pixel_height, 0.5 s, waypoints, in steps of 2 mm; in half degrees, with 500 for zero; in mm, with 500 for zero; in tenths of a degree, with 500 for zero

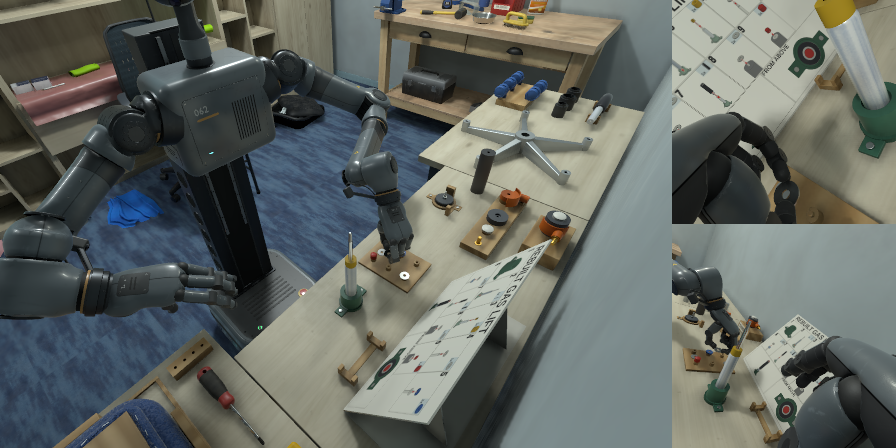R -249 483 342, 33 91 26, 92 -37 11, 96, tips 17 -13 122, 29 106 123, 6 107 125, -18 107 121. L 113 673 591, 1 100 -3, -36 3 93, 8, tips 17 -28 108, 25 -61 109, 6 -44 67, -13 -40 60. Base. Camera 1525, -3 69 73, 100 4 0

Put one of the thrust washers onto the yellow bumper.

R199296521 L382230484500483500492t501498499i500503498m500499499r500499499 B500500500
